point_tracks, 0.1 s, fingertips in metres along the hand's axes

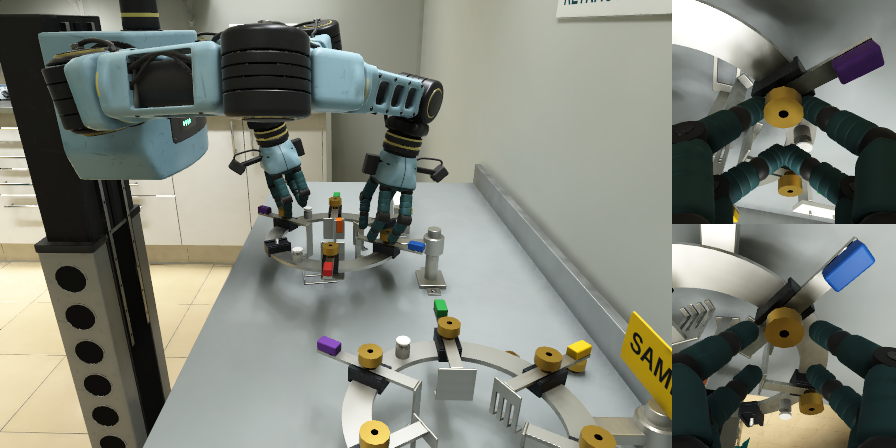R 71 8 796, -23 92 33, 22 38 -90, 34, tips 18 -25 132, 19 25 131, -19 25 131, -19 -25 131. L -83 -36 915, 22 85 47, -41 -36 84, 18, tips 20 16 130, 19 -17 131, -19 -4 126, -19 5 126. Base. Camera 452, 0 -92 -39
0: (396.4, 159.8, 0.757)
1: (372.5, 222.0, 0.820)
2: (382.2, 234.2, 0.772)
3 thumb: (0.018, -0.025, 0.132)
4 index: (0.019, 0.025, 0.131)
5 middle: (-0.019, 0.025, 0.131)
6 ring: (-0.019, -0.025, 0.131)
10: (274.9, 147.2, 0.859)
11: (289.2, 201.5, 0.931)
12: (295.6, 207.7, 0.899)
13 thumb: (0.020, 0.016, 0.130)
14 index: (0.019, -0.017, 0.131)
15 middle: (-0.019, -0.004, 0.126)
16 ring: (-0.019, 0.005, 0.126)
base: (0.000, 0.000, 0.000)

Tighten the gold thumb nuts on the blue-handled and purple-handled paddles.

0: (393.9, 159.2, 0.763)
1: (368.3, 226.3, 0.804)
2: (394.6, 234.6, 0.772)
10: (275.0, 147.0, 0.858)
11: (290.6, 202.6, 0.924)
12: (294.4, 206.3, 0.905)
13 thumb: (0.018, -0.016, 0.112)
14 index: (0.021, 0.031, 0.090)
15 middle: (-0.019, 0.027, 0.099)
16 ring: (-0.019, -0.027, 0.099)
